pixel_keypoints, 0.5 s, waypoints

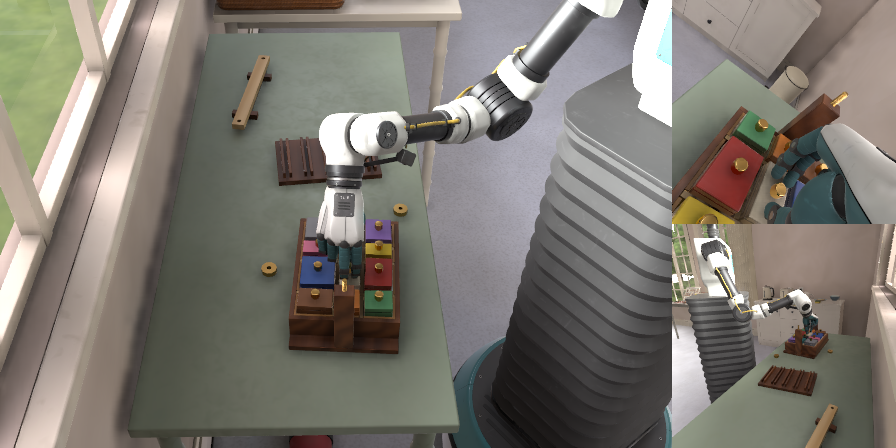R 25 69 1271, -1 75 66, -5 66 -75, 22, tips 15 28 124, 24 65 126, 6 65 126, -10 39 62, -21 39 56. Base. Camera 1030, 0 -71 -70

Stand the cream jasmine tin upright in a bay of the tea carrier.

R514466489514532492512561488t500499500i500500500m501500500r500500503l500500503 B500500500
